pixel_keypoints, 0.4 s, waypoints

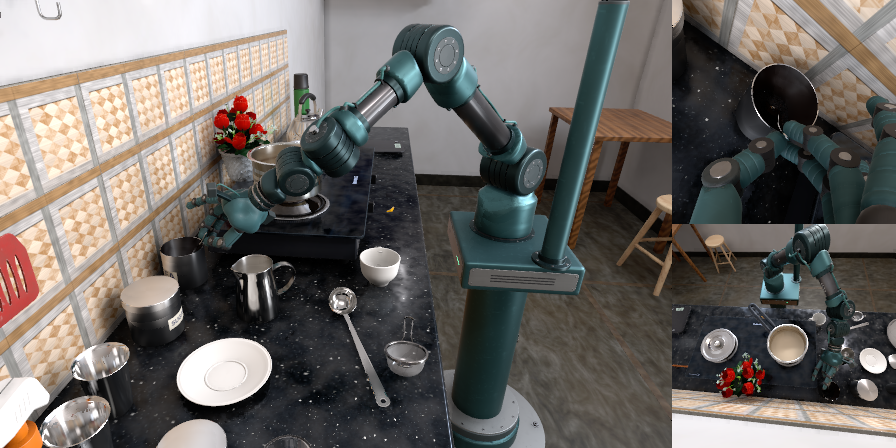R -269 28 945, -77 53 36, -29 -79 53, 0, tips 0 -7 144, 35 77 145, 12 7 147, -12 3 147, -35 78 145. Camera 545, 0 -90 -44

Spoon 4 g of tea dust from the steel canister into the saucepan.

R413473500374527497373510503t500491500i500512494m500508499r500510500l500512494
